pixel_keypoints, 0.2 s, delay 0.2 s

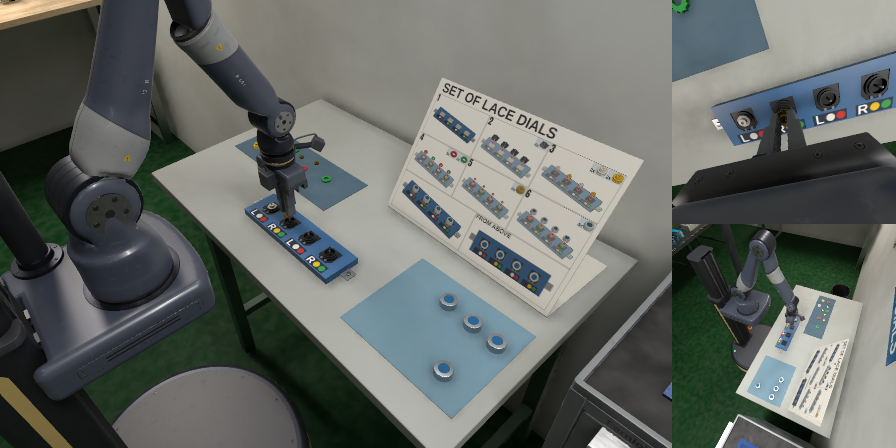R -104 -34 1046, 6 75 66, 64 47 -60, 11. Base. Camera 710, -6 -75 -65

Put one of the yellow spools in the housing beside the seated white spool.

R443408503448473501455481504 B500500500
